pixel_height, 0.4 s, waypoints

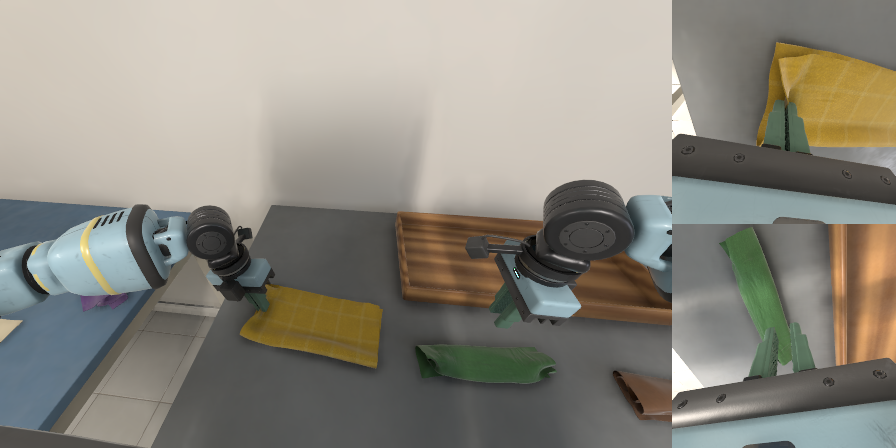R 276 393 218, -1 100 0, 11 0 99, 16. L -160 489 294, 23 97 -6, 95 -24 -21, 2. Base. Head 7 41. Camera 514, 0 66 75, 100 0 0

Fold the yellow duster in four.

R500313121 L261304024500500499501 B500500500
